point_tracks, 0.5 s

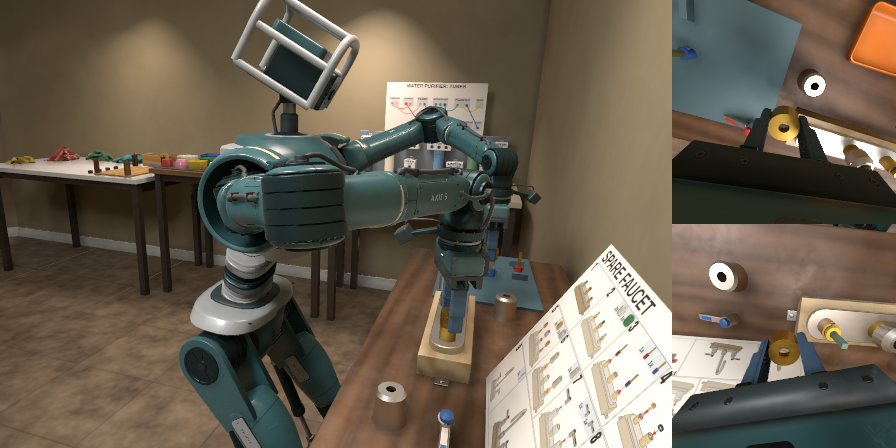R 184 150 730, -3 97 26, 0 -26 97, 36. L 354 66 1054, -2 97 25, -20 24 -95, 36. Base. Camera 458, 3 -97 -26
0: (458.0, 245.6, 0.699)
1: (455.1, 325.6, 0.703)
2: (446.5, 309.6, 0.757)
10: (494.3, 200.8, 1.024)
11: (490.2, 255.6, 1.027)
12: (487.3, 248.3, 1.080)
base: (0.000, 0.000, 0.000)

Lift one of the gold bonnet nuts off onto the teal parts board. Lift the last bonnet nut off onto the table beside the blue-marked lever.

0: (453.5, 300.6, 0.682)
1: (445.9, 375.3, 0.703)
2: (447.4, 368.5, 0.722)
10: (506.5, 225.9, 1.076)
11: (499.4, 276.9, 1.086)
12: (502.9, 271.0, 1.126)
